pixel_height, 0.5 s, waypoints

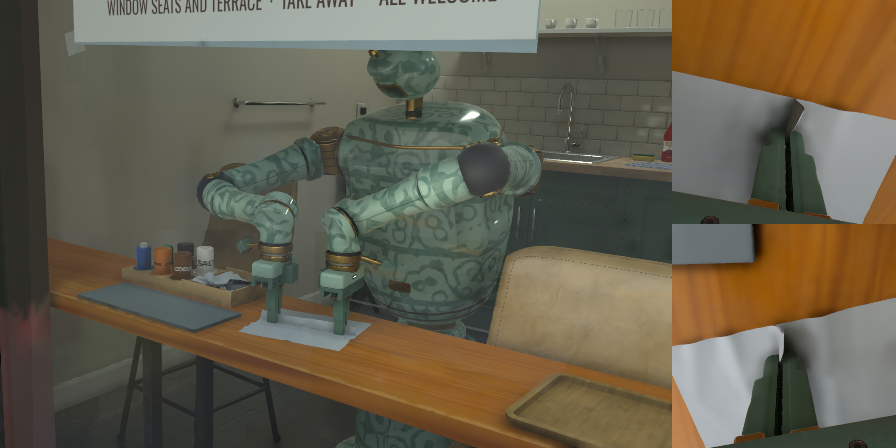R -109 461 1393, -1 100 0, 39 0 92, 2. L 25 461 1335, -1 100 0, -40 0 -92, 2. Base. Camera 474, 1 19 98, 100 -4 0

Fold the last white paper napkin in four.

R275307029500500500498 L342318030500500500498 B500500500
